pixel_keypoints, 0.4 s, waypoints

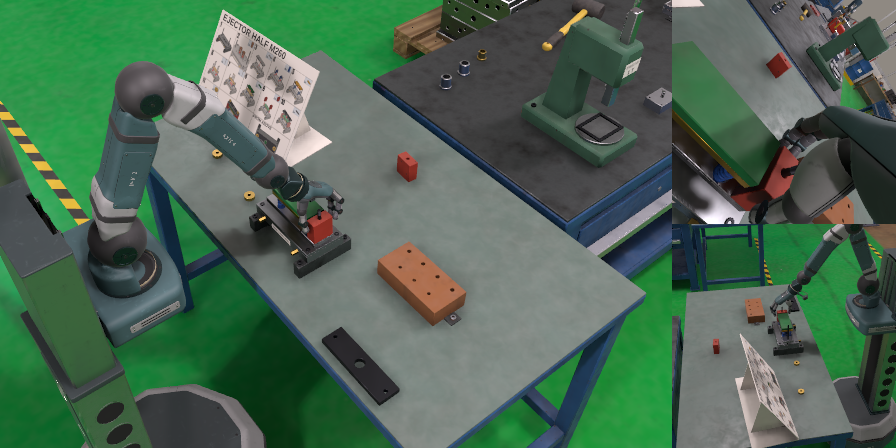R -39 -9 1770, 9 77 63, 79 -44 43, 65, tips 15 6 125, 24 87 126, 6 87 126. Base. Camera 1411, -1 -69 -72

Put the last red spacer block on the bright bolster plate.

R479401478470477480500453479t500500500i500501500m500500500 B500500500
